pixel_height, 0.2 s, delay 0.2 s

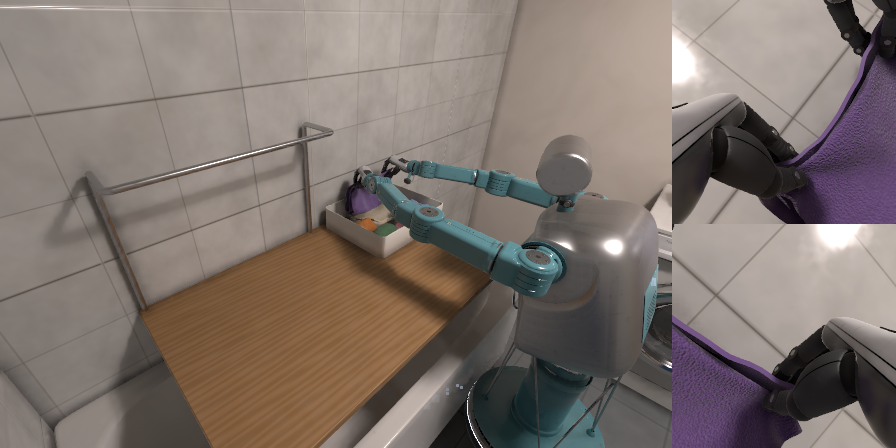R 220 588 1441, -46 72 51, -49 -69 54, 3, tips 15 35 125, 22 53 126, 3 54 127. L 90 588 1320, -34 73 59, 14 66 -74, 4, tips 16 -33 126, 21 -52 126, 3 -52 126. Base. Camera 762, -1 51 86, 100 1 0

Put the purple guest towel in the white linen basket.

R388177153490500491497t501515495i499491496m502492497 L362188153489500491496t501483495i499511496m501506497 B500500500
